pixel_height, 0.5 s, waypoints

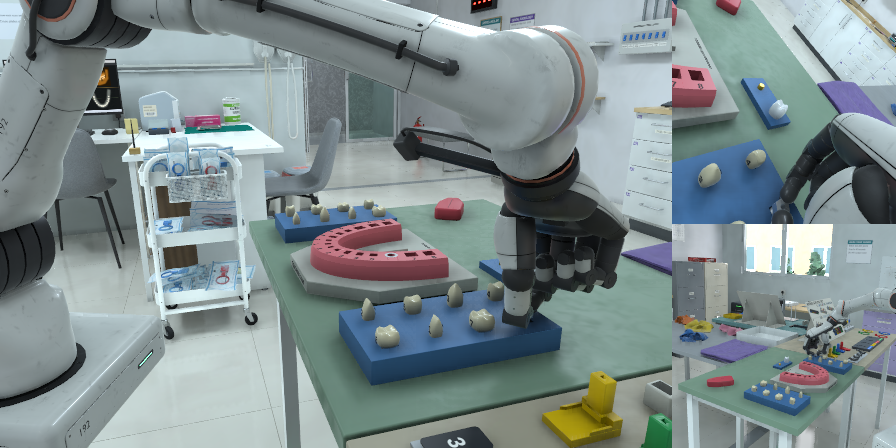R 214 270 518, 0 100 0, 65 0 76, 0, tips 24 50 154, 26 81 156, 9 61 97, -14 57 86, -30 57 78. Base. Camera 301, -1 28 96, 100 2 0

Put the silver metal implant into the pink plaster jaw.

R491258088500474501500t501507497i501493497m500502494r499502494l499502495
